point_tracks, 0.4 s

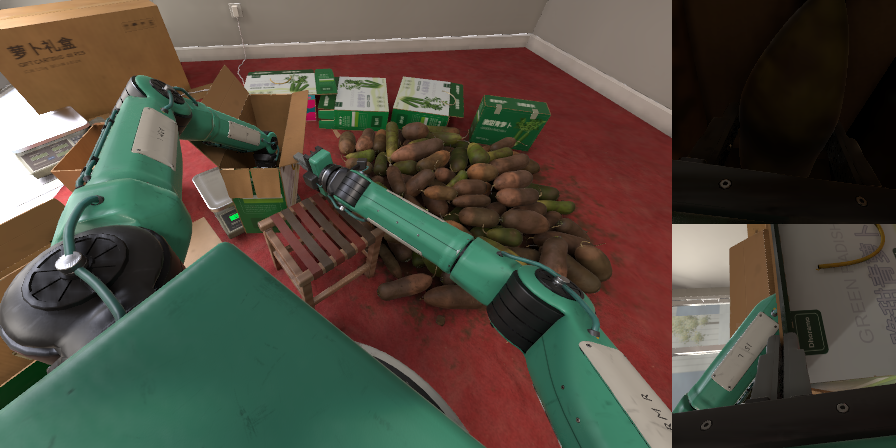R -96 -171 705, -65 -48 58, 22 62 76, 2. L -226 -77 947, 1 86 51, 100 -1 0, 70. Camera 840, 0 -64 -77
0: (327.8, 175.1, 0.636)
1: (297.3, 154.5, 0.697)
2: (300.0, 161.1, 0.714)
10: (266.1, 168.5, 0.886)
11: (283.7, 201.0, 0.947)
12: (258.2, 201.4, 0.947)

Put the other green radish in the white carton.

0: (327.8, 175.0, 0.635)
1: (297.4, 154.5, 0.697)
2: (299.8, 160.6, 0.713)
10: (265.8, 169.1, 0.887)
11: (282.2, 201.4, 0.949)
12: (259.4, 201.8, 0.949)
